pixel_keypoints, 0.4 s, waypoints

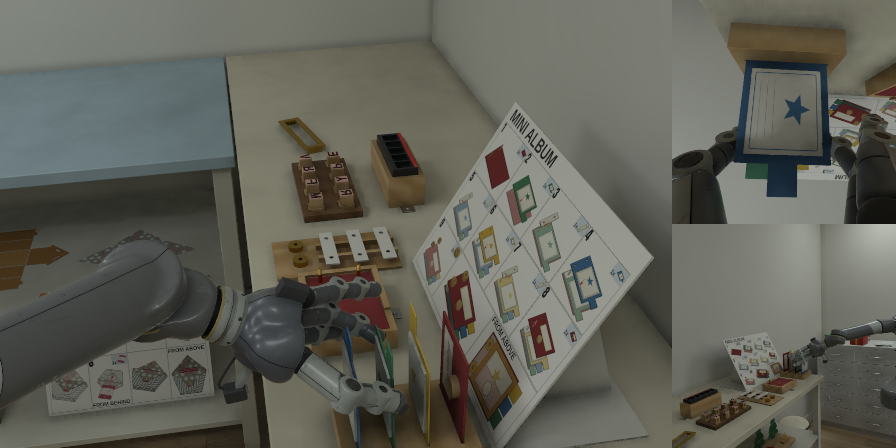R 47 159 945, 87 33 36, -16 -51 84, 90, tips 0 -59 176, 30 107 171, 0 54 178, -30 107 170. Base. Camera 746, -3 -86 -52

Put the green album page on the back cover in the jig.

R446657497549743504532662491t500505500i500504497m500492499r500493504
